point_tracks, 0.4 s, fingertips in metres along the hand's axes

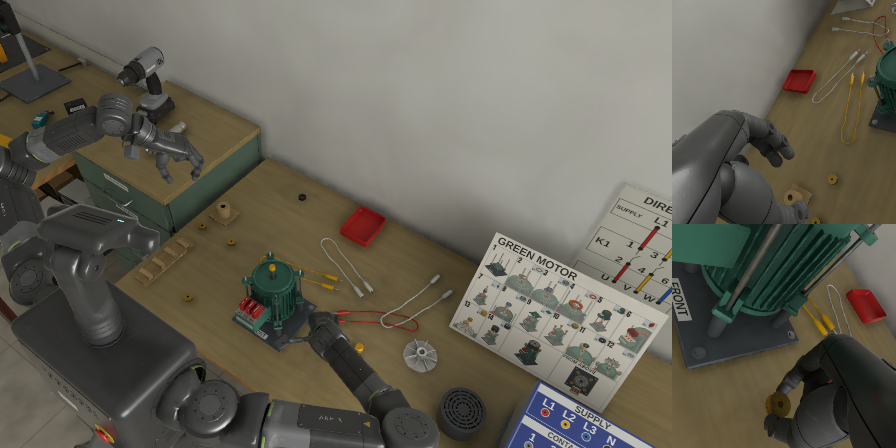R -51 303 1307, -5 66 75, -10 -75 65, 10, tips 15 29 125, 15 64 126, 6 44 66, -10 41 59, -21 40 53. L -378 -117 1243, -5 66 75, -94 23 -26, 42, tips 15 -18 124, 24 -75 125, 6 -76 126, -10 -40 66, -21 -39 59. Base. Camera 1225, 5 -66 -75
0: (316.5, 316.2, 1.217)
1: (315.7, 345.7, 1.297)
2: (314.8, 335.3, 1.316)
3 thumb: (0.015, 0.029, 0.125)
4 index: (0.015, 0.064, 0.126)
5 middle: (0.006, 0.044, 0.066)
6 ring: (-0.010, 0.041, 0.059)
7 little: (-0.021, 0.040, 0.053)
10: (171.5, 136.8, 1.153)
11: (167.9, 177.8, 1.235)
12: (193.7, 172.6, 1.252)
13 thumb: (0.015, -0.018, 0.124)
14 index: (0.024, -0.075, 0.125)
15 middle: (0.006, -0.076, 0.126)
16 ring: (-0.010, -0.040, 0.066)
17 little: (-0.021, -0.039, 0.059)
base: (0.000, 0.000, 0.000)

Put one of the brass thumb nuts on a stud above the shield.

0: (315.7, 293.2, 1.145)
1: (314.8, 324.1, 1.229)
2: (314.1, 316.9, 1.242)
3 thumb: (0.016, 0.039, 0.123)
4 index: (0.017, 0.055, 0.124)
5 middle: (0.006, 0.045, 0.064)
6 ring: (-0.010, 0.042, 0.058)
7 little: (-0.021, 0.041, 0.052)
10: (171.2, 136.7, 1.153)
11: (167.6, 177.8, 1.235)
12: (193.4, 172.6, 1.251)
14 index: (0.024, -0.074, 0.125)
17 little: (-0.021, -0.040, 0.059)
